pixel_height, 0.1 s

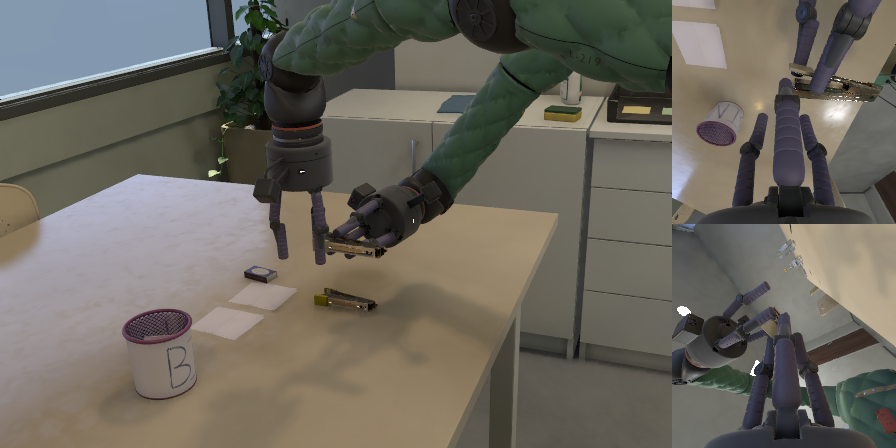R -12 394 949, -59 0 -81, 3 100 -2, 23. L -59 386 919, 1 100 0, 100 -1 8, 50. Camera 548, -2 36 93, 100 5 0

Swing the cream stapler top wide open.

R342243154500500500477 L306251163500482500500
